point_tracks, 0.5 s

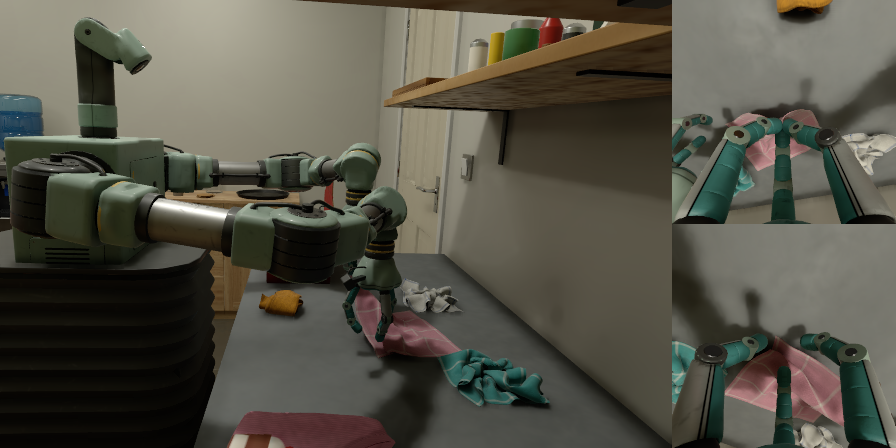R 75 207 910, -5 98 20, -32 -20 93, 44, tips 0 -30 147, 26 15 147, -26 15 147. L 44 102 1047, -4 98 20, -32 -21 93, 0, tips 0 7 147, 8 -6 147, -3 -4 146. Base. Camera 443, 4 -98 -20
0: (376.5, 269.0, 0.886)
1: (379.0, 333.6, 0.880)
2: (366.4, 320.4, 0.939)
3: (0.000, -0.030, 0.147)
4: (0.026, 0.015, 0.147)
5: (-0.026, 0.015, 0.147)
10: (357.1, 216.0, 1.023)
11: (352.7, 266.1, 1.056)
12: (355.8, 268.7, 1.038)
13: (0.000, 0.007, 0.147)
14: (0.008, -0.006, 0.147)
15: (-0.003, -0.004, 0.146)
base: (0.000, 0.000, 0.000)

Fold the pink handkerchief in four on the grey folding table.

0: (374.3, 265.5, 0.876)
1: (372.8, 331.0, 0.869)
2: (368.1, 317.5, 0.931)
3: (0.000, -0.029, 0.147)
10: (351.0, 205.2, 1.002)
11: (346.4, 256.3, 1.038)
12: (350.1, 259.5, 1.014)
13: (0.000, -0.008, 0.139)
14: (-0.009, 0.005, 0.135)
15: (0.013, 0.007, 0.135)
